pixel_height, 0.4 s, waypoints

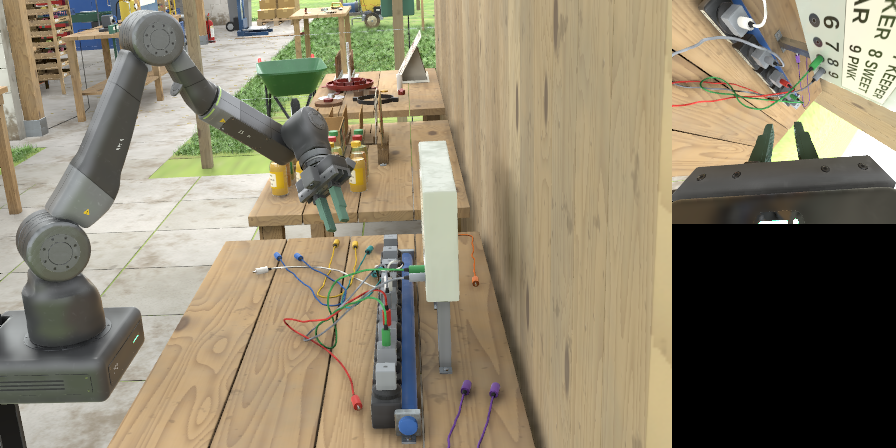R -33 521 1628, 24 69 -68, 69 -62 -38, 28. Base. Camera 794, -2 31 95, 100 7 0

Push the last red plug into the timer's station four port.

R300248243521553459525 B500500500
